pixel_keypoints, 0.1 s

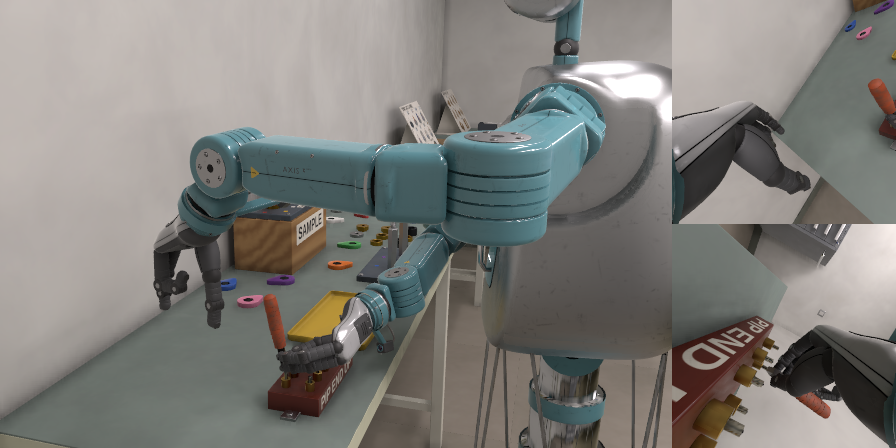R -71 201 1006, -96 29 1, 5 21 -98, 4, tips 15 37 124, 21 55 125, 3 56 124. L -183 104 843, 0 97 25, 79 15 -59, 51, tips 15 -1 125, 15 -92 125, 6 -44 74. Base. Camera 517, 0 -97 -25

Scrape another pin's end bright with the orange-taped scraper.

R530669497453701495452709500t506534483i499476487m501490495 L347483500370633501335615498t500500500m500500500 B500500500
